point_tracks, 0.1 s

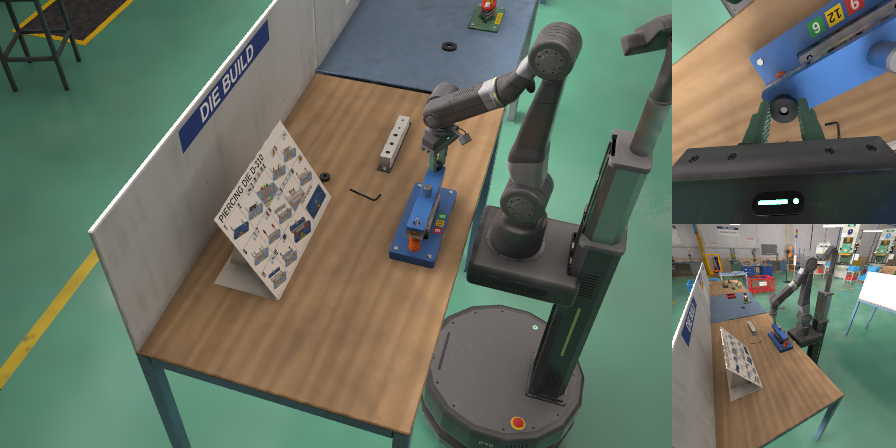R 292 -174 2033, 2 69 72, -70 52 -49, 31. Base. Camera 1493, -2 -70 -72
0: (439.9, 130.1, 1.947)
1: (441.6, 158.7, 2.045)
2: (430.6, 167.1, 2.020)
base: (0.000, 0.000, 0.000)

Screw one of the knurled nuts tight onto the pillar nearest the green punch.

0: (440.0, 130.3, 1.946)
1: (442.7, 161.5, 2.037)
2: (429.7, 164.7, 2.028)
